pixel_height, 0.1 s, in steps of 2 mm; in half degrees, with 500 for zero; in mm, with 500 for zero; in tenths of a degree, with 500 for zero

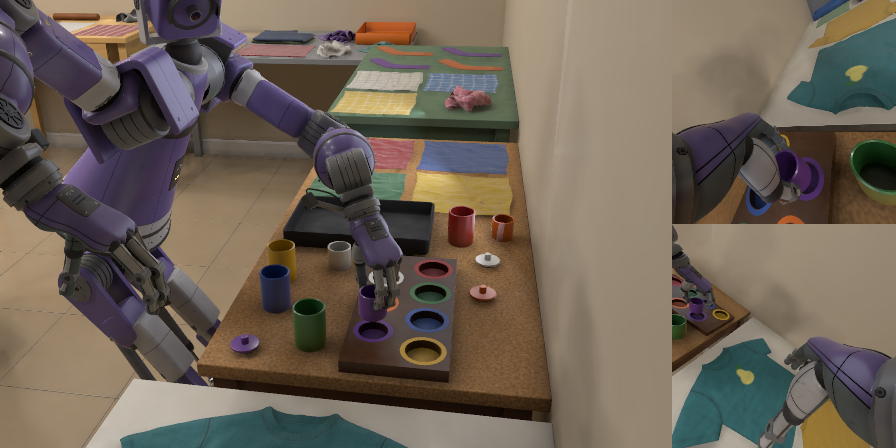R -271 422 700, 0 100 0, 99 0 -17, 96, tips 15 -12 123, 21 106 124, 4 106 125, -13 107 122. L 50 647 1038, 0 100 1, -49 -1 87, 43, tips 15 -15 125, 24 -73 125, 7 -73 125, -10 -43 56. Base. Camera 1541, -1 44 90, 100 2 0

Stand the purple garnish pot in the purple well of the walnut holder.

R113289560 L372303440500500500485t501486498i499507498m500507498r500500500 B500500500
